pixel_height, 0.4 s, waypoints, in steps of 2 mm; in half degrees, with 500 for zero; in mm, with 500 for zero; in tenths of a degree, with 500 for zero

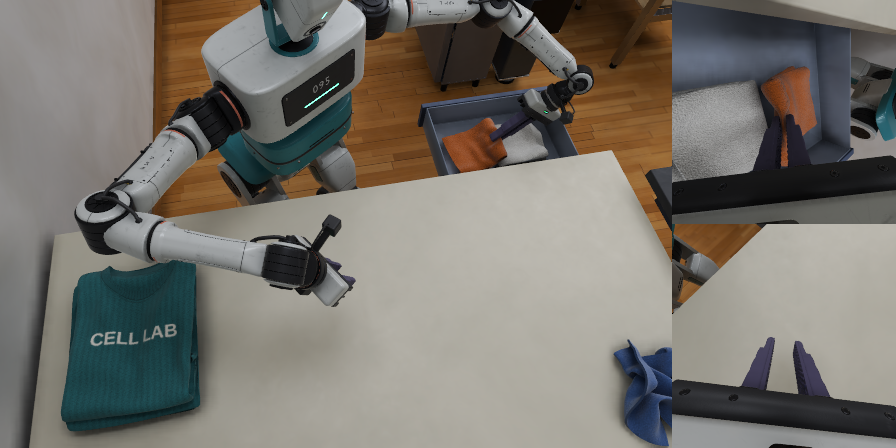R -4 880 339, 32 91 28, 67 0 -74, 30. L 450 1120 860, -63 77 -11, -76 -63 -13, 9. Base. Camera 1871, -2 89 46, 100 2 0

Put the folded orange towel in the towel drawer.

R341274495 L495138371500500500496
